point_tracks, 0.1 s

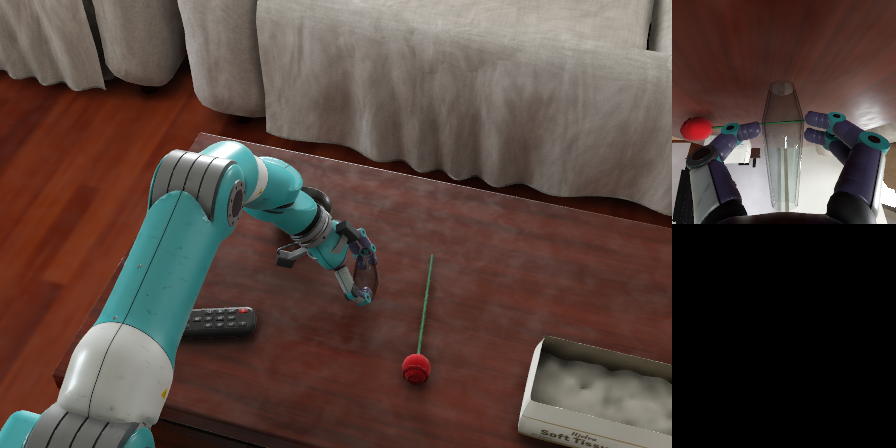R 49 81 1400, 60 56 57, 5 -74 68, 40, tips 0 -29 108, 10 25 109, -10 25 109. Camera 1124, -2 -68 -74
0: (318.2, 233.0, 1.332)
1: (368.3, 294.7, 1.379)
2: (369.3, 262.8, 1.420)
3: (0.000, -0.029, 0.108)
4: (0.010, 0.025, 0.109)
5: (-0.010, 0.025, 0.109)

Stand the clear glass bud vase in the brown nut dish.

0: (318.1, 232.9, 1.331)
1: (368.3, 292.0, 1.382)
2: (369.1, 265.3, 1.416)
3: (0.000, -0.024, 0.108)
4: (0.010, 0.020, 0.109)
5: (-0.010, 0.020, 0.109)
